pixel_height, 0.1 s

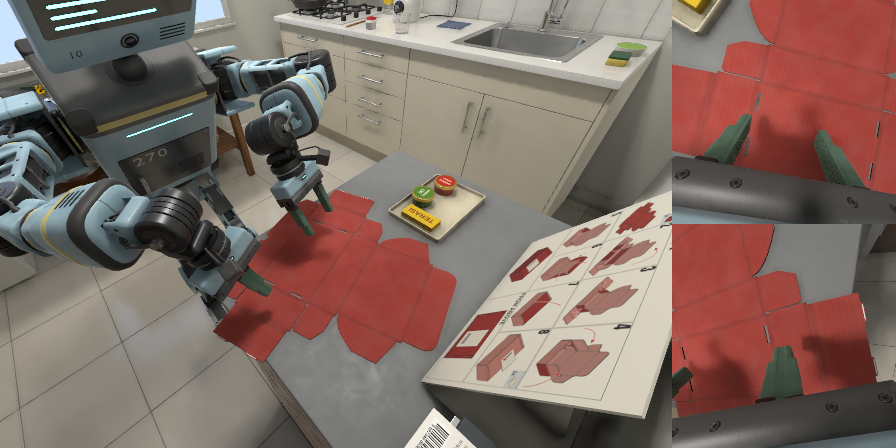R -161 468 315, 42 91 5, -47 26 -85, 0. L -65 463 495, 37 91 -19, -47 1 -88, 75. Base. Camera 532, -4 70 72, 100 5 0

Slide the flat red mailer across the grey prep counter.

R273299032500500500501 L323231035500501500500 B500500500
